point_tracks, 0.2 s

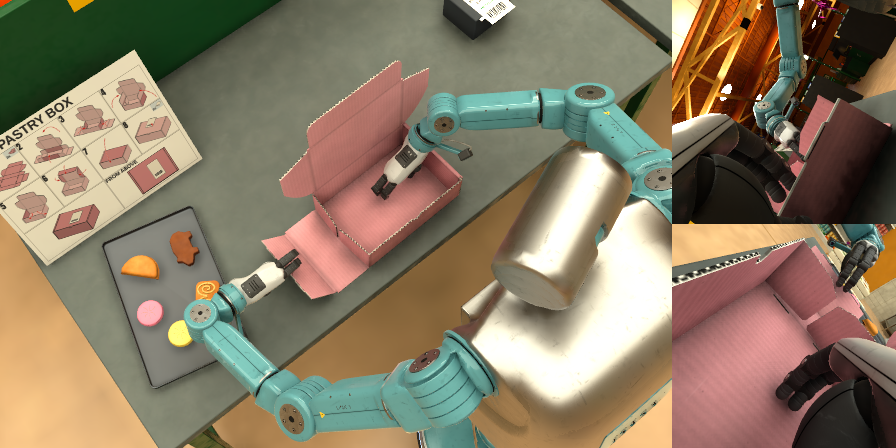R 137 -90 1684, -4 30 95, -78 58 -22, 60, tips 15 9 124, 21 84 125, 5 84 125. L -100 87 1578, 40 -29 87, -68 55 50, 23, tips 15 -28 124, 21 -66 125, 4 -66 125. Base. Camera 1527, -6 -40 -91
0: (403.0, 162.2, 1.570)
1: (409.9, 172.4, 1.693)
2: (382.3, 192.9, 1.675)
3: (0.015, 0.009, 0.124)
4: (0.021, 0.084, 0.125)
5: (0.005, 0.084, 0.125)
10: (259.2, 285.3, 1.474)
11: (280.5, 269.7, 1.589)
12: (293.9, 259.0, 1.568)
13: (0.015, -0.028, 0.124)
14: (0.021, -0.066, 0.125)
15: (0.004, -0.066, 0.125)
base: (0.000, 0.000, 0.000)

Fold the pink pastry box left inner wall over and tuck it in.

0: (404.3, 165.5, 1.582)
1: (411.5, 175.5, 1.705)
2: (385.1, 195.7, 1.688)
3: (0.016, 0.011, 0.125)
4: (0.023, 0.083, 0.126)
10: (259.3, 284.8, 1.476)
11: (281.2, 268.8, 1.590)
12: (293.5, 259.0, 1.570)
13: (0.016, -0.032, 0.123)
14: (0.021, -0.063, 0.125)
15: (0.004, -0.064, 0.125)
